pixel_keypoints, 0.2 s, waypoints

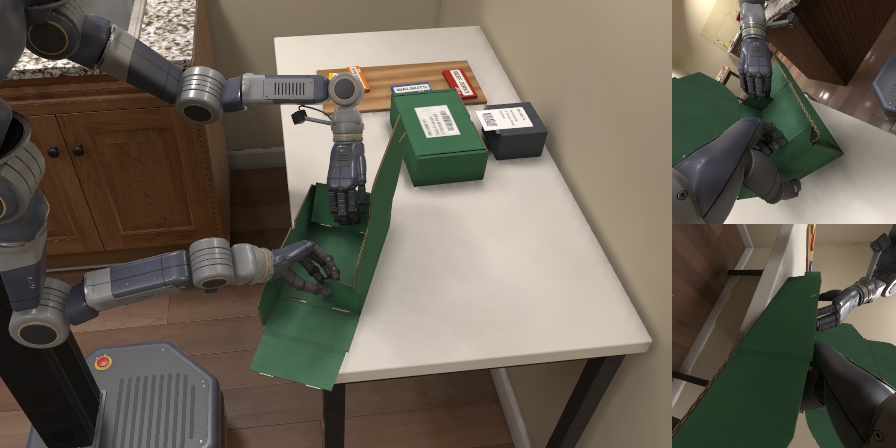R -19 117 1200, 74 61 28, 33 -69 64, 0, tips 10 40 124, 21 52 126, 4 52 124, -13 51 122, -28 49 109. L 23 -33 1342, 20 73 66, 22 -69 69, 53, tips 15 -13 124, 21 -82 125, 5 -81 125, -12 -81 122, -28 -84 109. Base. Camera 973, 0 -71 -71

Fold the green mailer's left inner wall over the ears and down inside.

R439537501487602501491590501t507530487i498480490m500495497r501495498l500500500 L500406499514459498507492501t500500500i499502500m500501500r500500500l500500500 B500499499
